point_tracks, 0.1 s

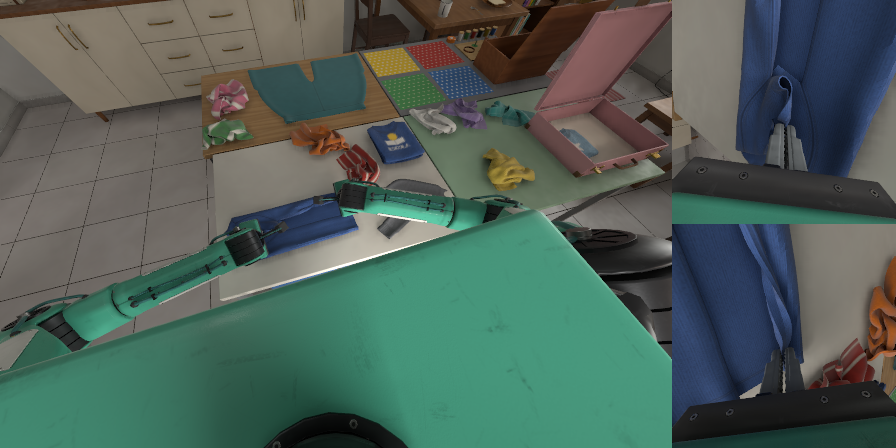R 12 -91 814, -17 -9 98, -25 -96 -13, 5. L -250 36 736, -16 -9 98, 26 96 13, 2. Base. Head -18 62. Camera 1498, 0 -47 -88
0: (345.4, 197.0, 0.696)
1: (339.2, 201.1, 0.815)
2: (337.5, 194.5, 0.812)
10: (251.7, 239.8, 0.618)
11: (260.0, 237.2, 0.738)
12: (258.0, 230.8, 0.735)
base: (0.000, 0.000, 0.000)
head: (-0.310, 1.081)

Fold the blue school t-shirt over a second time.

0: (345.4, 198.0, 0.698)
1: (339.3, 201.8, 0.817)
2: (337.5, 194.7, 0.813)
10: (252.5, 241.8, 0.622)
11: (260.4, 238.1, 0.741)
12: (258.5, 232.4, 0.738)
